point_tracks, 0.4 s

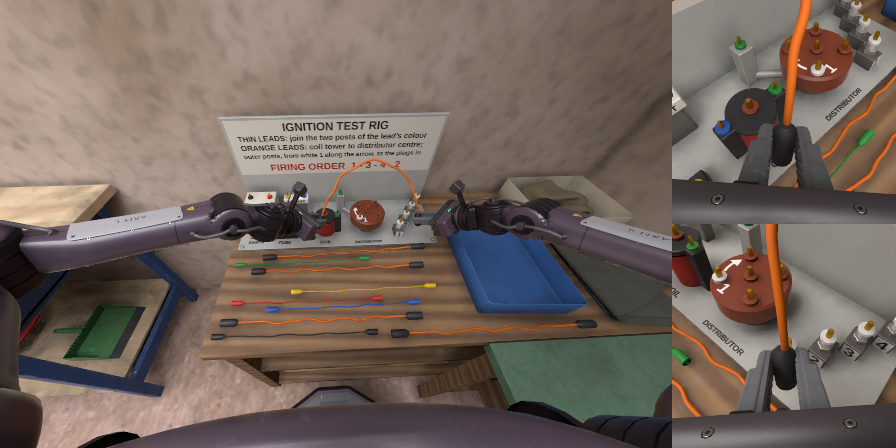R 257 -20 692, -52 -2 85, 69 -60 41, 18. L -49 -12 659, 48 -4 87, 73 57 -37, 18. Base. Head -3 48. Camera 645, 0 -67 -75
0: (456.6, 216.4, 0.589)
1: (414.9, 220.3, 0.684)
2: (421.6, 213.0, 0.700)
10: (291.7, 220.1, 0.554)
11: (322.9, 222.5, 0.652)
12: (313.8, 215.1, 0.666)
base: (0.000, 0.000, 0.000)
head: (-0.058, 0.839)

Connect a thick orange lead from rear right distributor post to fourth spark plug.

0: (463.1, 200.8, 0.641)
1: (426.0, 197.8, 0.740)
2: (430.1, 195.2, 0.747)
10: (336.1, 210.0, 0.590)
11: (355.3, 204.5, 0.692)
12: (349.5, 201.9, 0.698)
